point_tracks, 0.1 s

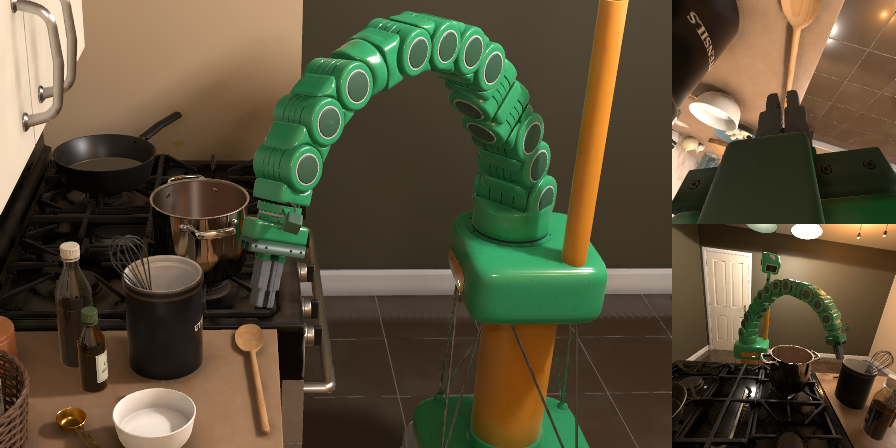R -116 117 1621, -19 98 5, 86 14 50, 8. Camera 926, 4 -90 -43
0: (275.6, 222.7, 1.615)
1: (253.4, 296.4, 1.614)
2: (269.0, 298.3, 1.628)

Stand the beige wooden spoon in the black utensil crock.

0: (269.9, 230.0, 1.626)
1: (243.0, 303.6, 1.618)
2: (275.8, 306.3, 1.642)
